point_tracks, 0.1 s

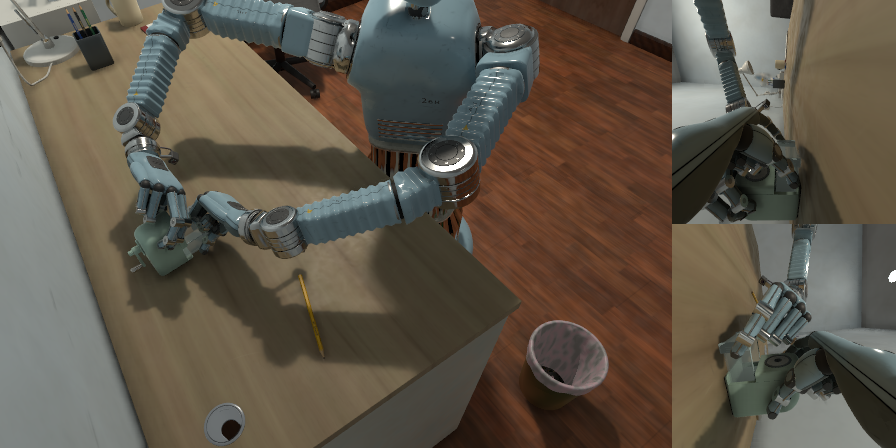R -334 20 869, -31 95 8, 73 29 -62, 64, tips 16 44 128, 25 124 129, 6 124 128, -10 64 57, -22 62 51. L -276 17 933, -65 66 37, 50 74 -45, 32, tips 15 -52 129, 15 -130 128, 7 -70 67, -9 -65 58, -22 -63 51. Camera 1487, -6 -64 -77
0: (175.2, 172.7, 0.860)
1: (146.7, 227.2, 0.895)
2: (168.6, 240.8, 0.843)
3: (0.016, 0.044, 0.128)
4: (0.025, 0.124, 0.129)
5: (0.006, 0.124, 0.128)
6: (-0.010, 0.064, 0.057)
7: (-0.022, 0.062, 0.051)
10: (232.2, 190.9, 0.888)
11: (203.0, 241.3, 0.922)
12: (193.7, 222.1, 0.945)
13: (0.015, -0.052, 0.129)
14: (0.015, -0.130, 0.128)
15: (0.007, -0.070, 0.067)
16: (-0.009, -0.065, 0.058)
17: (-0.022, -0.063, 0.051)

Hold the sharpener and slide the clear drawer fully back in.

0: (175.5, 173.1, 0.860)
1: (148.9, 228.7, 0.891)
2: (166.9, 239.8, 0.848)
3: (0.017, 0.061, 0.128)
4: (0.024, 0.107, 0.127)
5: (0.007, 0.109, 0.125)
6: (-0.010, 0.065, 0.057)
10: (230.6, 192.7, 0.886)
11: (200.1, 240.3, 0.923)
12: (193.5, 226.7, 0.939)
13: (0.015, -0.069, 0.127)
14: (0.018, -0.099, 0.126)
15: (0.008, -0.070, 0.067)
16: (-0.010, -0.065, 0.057)
17: (-0.021, -0.063, 0.051)
